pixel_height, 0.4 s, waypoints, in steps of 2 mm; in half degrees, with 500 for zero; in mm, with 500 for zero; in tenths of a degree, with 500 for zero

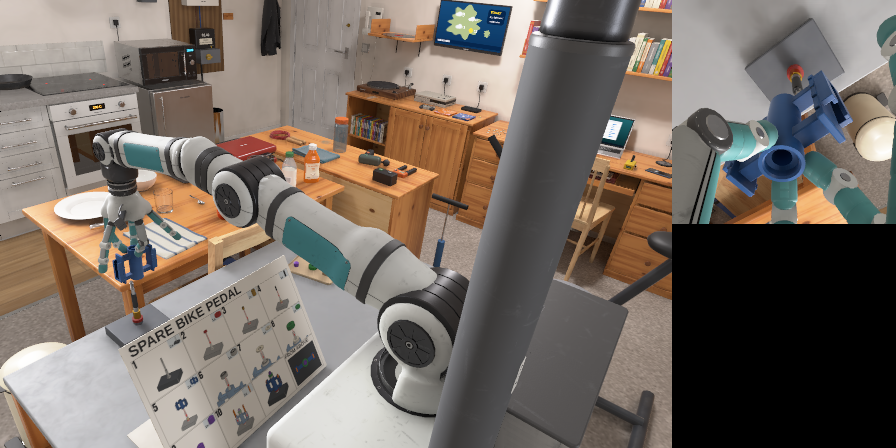R -443 604 937, 0 100 0, -79 0 62, 24, tips 0 -21 146, 89 -29 145, 12 15 147, -12 17 148, -100 -32 140. Base. Camera 1721, 3 47 88, 100 -7 0

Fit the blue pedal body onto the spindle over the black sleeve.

R132247558500499501486t499512494i500500500m493494496r508489493l500500500 B500514500
